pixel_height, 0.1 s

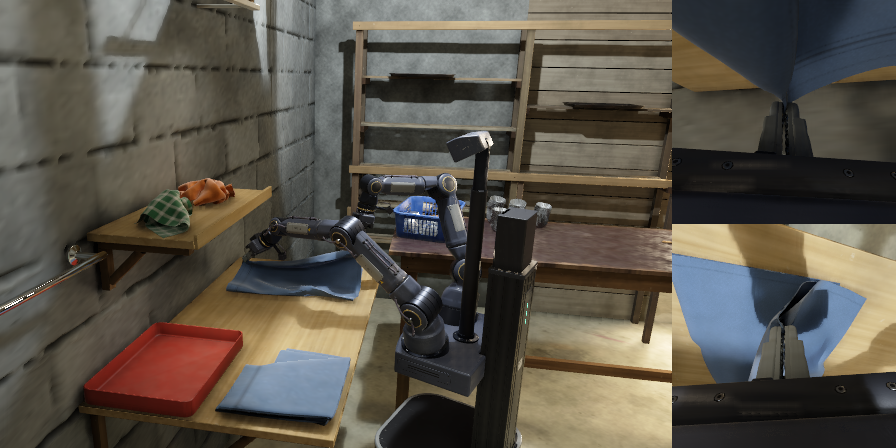R 99 601 1873, -17 98 -6, 17 -3 -99, 2. L -333 690 1939, -64 68 35, -49 -1 -87, 3. Base. Camera 770, 1 27 96, 100 -2 0

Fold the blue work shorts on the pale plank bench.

R358243158492506499499 L246258077497499501498 B500500500
